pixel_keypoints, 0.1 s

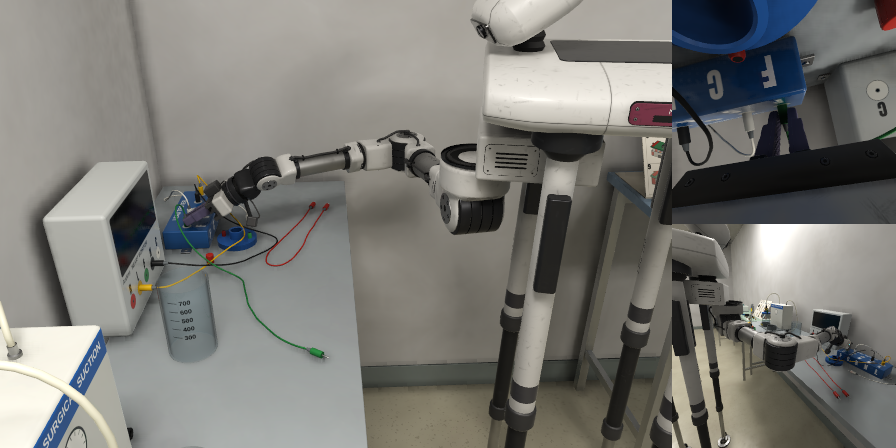R -358 -13 1416, -85 47 21, 2 45 -90, 11. Base. Camera 688, -2 -89 -45

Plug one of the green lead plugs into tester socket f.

R394455500356484504352497496
